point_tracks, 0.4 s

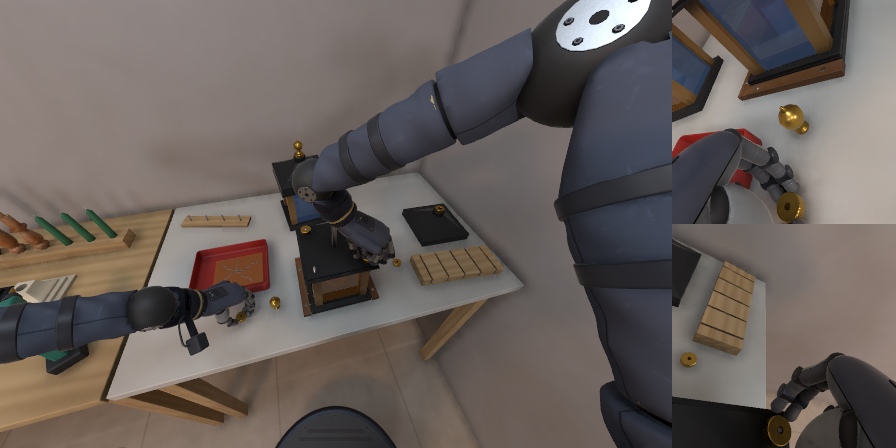R 70 71 510, 0 71 70, 98 13 -13, 30, tips 15 24 124, 24 69 125, 6 69 125, -10 40 60, -21 40 55. L -242 234 581, -1 71 70, -63 54 -55, 20, tips 15 -28 125, 24 -62 125, 6 -63 126, -10 -42 58, -21 -41 53. Base. Head 0 45. Camera 591, 0 -71 -70
0: (372.3, 215.3, 0.426)
1: (355.2, 253.0, 0.513)
2: (377.5, 256.2, 0.507)
3: (0.015, 0.024, 0.124)
4: (0.024, 0.069, 0.125)
5: (0.006, 0.069, 0.125)
6: (-0.010, 0.040, 0.060)
7: (-0.021, 0.040, 0.055)
10: (224.4, 291.1, 0.497)
11: (233.2, 320.8, 0.570)
12: (246.7, 308.9, 0.592)
13: (0.015, -0.028, 0.125)
14: (0.024, -0.062, 0.125)
15: (0.006, -0.063, 0.126)
16: (-0.010, -0.042, 0.058)
17: (-0.021, -0.041, 0.053)
base: (0.000, 0.000, 0.000)
head: (0.001, 0.782)

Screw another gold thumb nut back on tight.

0: (372.4, 215.5, 0.426)
1: (356.4, 258.9, 0.502)
2: (375.9, 250.7, 0.518)
3: (0.015, 0.024, 0.125)
6: (-0.010, 0.040, 0.065)
7: (-0.021, 0.039, 0.058)
10: (224.3, 291.2, 0.497)
11: (235.7, 318.6, 0.574)
12: (244.3, 311.1, 0.588)
13: (0.016, -0.032, 0.124)
14: (0.023, -0.060, 0.125)
15: (0.006, -0.063, 0.125)
16: (-0.010, -0.041, 0.062)
17: (-0.021, -0.040, 0.056)
head: (0.002, 0.783)
